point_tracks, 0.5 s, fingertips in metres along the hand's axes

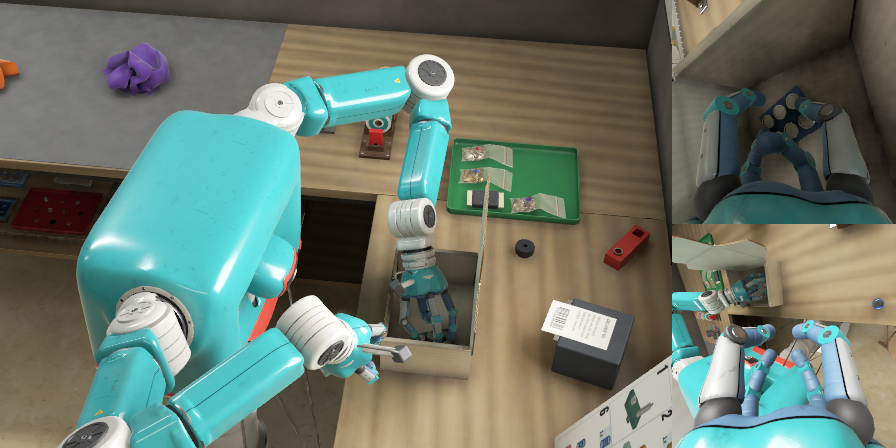R 33 182 1456, 29 23 93, -79 60 10, 30, tips 0 -22 123, 22 0 123, 0 21 123, -22 0 123. L 171 199 1852, 17 98 8, -97 18 -17, 45, tips 0 25 126, 35 0 123, 0 -33 129, 17 0 79. Base. Camera 1454, -1 -72 -69
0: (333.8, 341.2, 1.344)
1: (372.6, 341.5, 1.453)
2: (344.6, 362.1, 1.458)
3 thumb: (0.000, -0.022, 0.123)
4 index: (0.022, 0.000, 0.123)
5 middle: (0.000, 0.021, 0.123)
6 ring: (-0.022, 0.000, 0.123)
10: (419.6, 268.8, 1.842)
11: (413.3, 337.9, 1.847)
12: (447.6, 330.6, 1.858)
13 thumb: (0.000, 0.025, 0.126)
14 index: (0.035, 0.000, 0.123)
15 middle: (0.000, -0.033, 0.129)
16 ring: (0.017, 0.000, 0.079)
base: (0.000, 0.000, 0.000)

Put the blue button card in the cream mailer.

0: (334.0, 341.2, 1.344)
1: (372.7, 341.5, 1.453)
2: (344.8, 362.1, 1.458)
10: (419.7, 269.5, 1.844)
11: (404.6, 340.2, 1.846)
12: (455.5, 329.7, 1.862)
13 thumb: (0.000, 0.045, 0.124)
14 index: (0.040, 0.000, 0.123)
15 middle: (0.000, -0.044, 0.124)
base: (0.000, 0.000, 0.001)
